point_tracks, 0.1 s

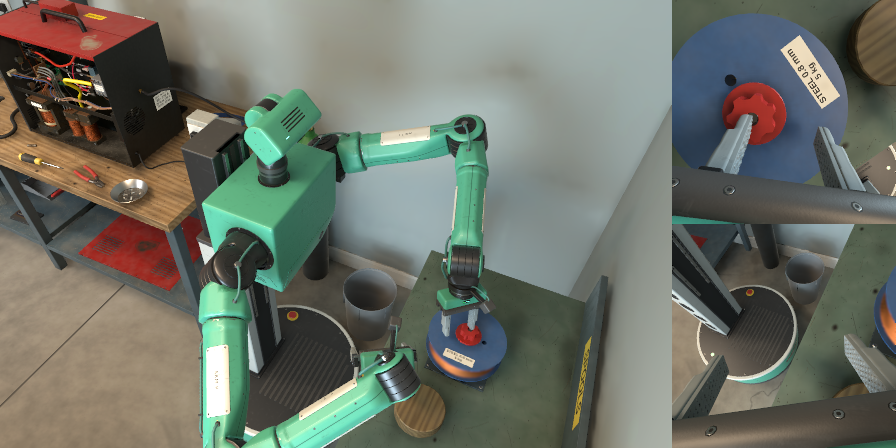R 102 296 1155, -8 1 100, 99 -7 8, 110. L 311 261 1249, 6 84 54, -96 20 -19, 59. Base. Camera 1204, 0 -71 -70
0: (387.6, 363.2, 1.035)
1: (350.8, 351.9, 1.150)
2: (405.5, 346.7, 1.160)
10: (461.2, 290.0, 1.184)
11: (443.3, 329.7, 1.242)
12: (471.9, 322.4, 1.257)
base: (0.000, 0.000, 0.000)

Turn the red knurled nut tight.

0: (388.2, 363.3, 1.036)
1: (351.2, 352.0, 1.150)
2: (405.9, 346.8, 1.160)
10: (468.7, 294.2, 1.183)
11: (449.8, 333.7, 1.240)
12: (478.5, 326.4, 1.256)
base: (0.000, 0.000, 0.001)
